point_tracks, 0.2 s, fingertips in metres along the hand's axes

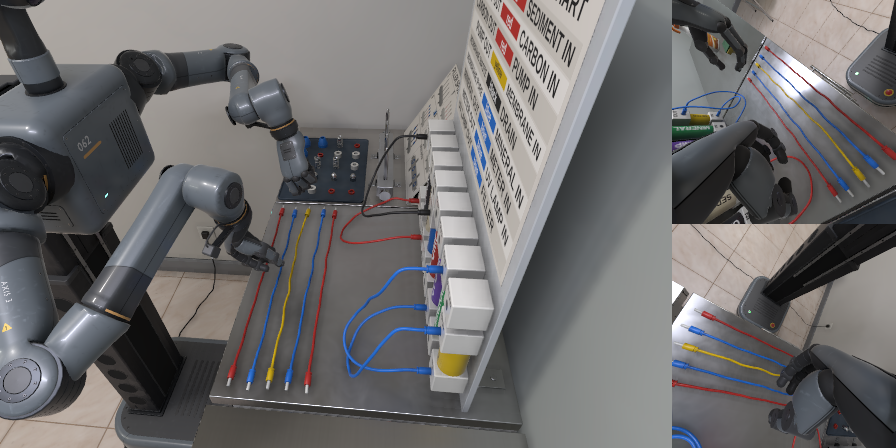R -131 77 828, 69 53 49, -64 14 75, 30, tips 17 23 123, 26 70 124, 6 70 124, -15 70 121. L -73 -111 1032, 41 32 86, -5 -93 37, 9, tips 17 -28 107, 25 -63 109, 6 -44 75, -13 -40 66. Base. Camera 791, -3 -74 -67
0: (219.9, 230.3, 0.769)
1: (276.2, 260.4, 0.809)
2: (263.2, 262.1, 0.847)
3 thumb: (0.017, 0.023, 0.123)
4 index: (0.026, 0.070, 0.124)
5 middle: (0.006, 0.070, 0.124)
6 ring: (-0.015, 0.070, 0.121)
10: (280.7, 157.0, 0.929)
11: (305.5, 173.6, 1.037)
12: (305.8, 183.9, 1.027)
13 thumb: (0.017, -0.028, 0.107)
14 index: (0.025, -0.063, 0.109)
15 middle: (0.006, -0.044, 0.075)
16 ring: (-0.013, -0.040, 0.066)
base: (0.000, 0.000, 0.000)

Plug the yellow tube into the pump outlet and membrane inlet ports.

0: (217.2, 236.4, 0.762)
1: (271.0, 270.5, 0.805)
2: (257.8, 269.5, 0.842)
3 thumb: (0.017, 0.023, 0.124)
4 index: (0.025, 0.070, 0.124)
10: (283.6, 168.3, 0.923)
11: (301.7, 186.7, 1.035)
12: (304.7, 196.4, 1.022)
13 thumb: (0.017, -0.028, 0.108)
14 index: (0.025, -0.064, 0.109)
16 ring: (-0.013, -0.040, 0.067)
